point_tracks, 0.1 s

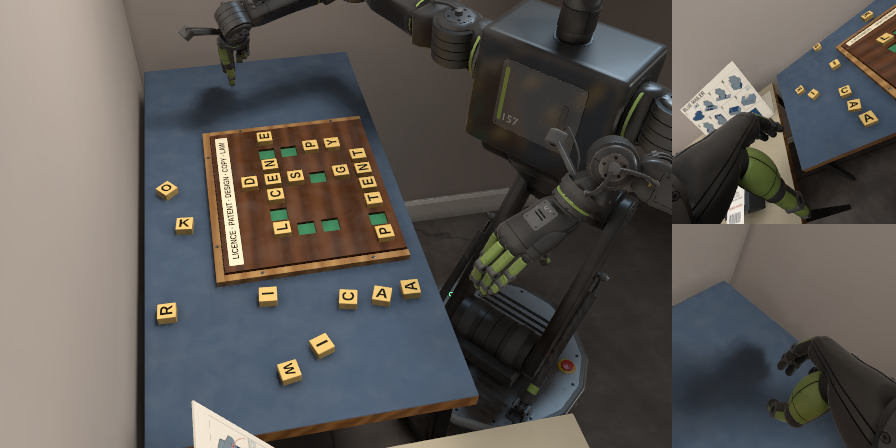R -256 -363 1663, 0 71 71, -23 -69 69, 42, tips 15 18 124, 24 76 125, 6 75 125, -10 40 66, -22 40 59. L 269 68 1053, -1 71 70, 95 -22 24, 96, tips 15 12 123, 21 -106 124, 4 -106 125, -13 -107 122, -28 -104 102. Base. Camera 1016, 0 -70 -71
0: (223.5, 28.0, 1.578)
1: (230.7, 80.0, 1.641)
2: (227.7, 66.1, 1.684)
3: (0.015, 0.018, 0.124)
4: (0.024, 0.076, 0.125)
5: (0.006, 0.075, 0.125)
6: (-0.010, 0.040, 0.066)
7: (-0.022, 0.040, 0.059)
10: (526.5, 210.5, 0.969)
11: (543.4, 258.6, 1.066)
12: (476.3, 276.2, 1.039)
13: (0.015, 0.012, 0.123)
14: (0.021, -0.106, 0.124)
15: (0.004, -0.106, 0.125)
16: (-0.013, -0.107, 0.122)
17: (-0.028, -0.104, 0.102)
base: (0.000, 0.000, 0.000)

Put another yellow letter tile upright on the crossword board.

0: (223.7, 28.0, 1.575)
1: (230.9, 80.0, 1.639)
2: (227.8, 66.1, 1.682)
3: (0.015, 0.019, 0.124)
7: (-0.021, 0.040, 0.059)
10: (527.4, 212.1, 0.967)
11: (544.2, 260.0, 1.065)
12: (477.0, 277.7, 1.038)
base: (-0.001, -0.003, 0.001)
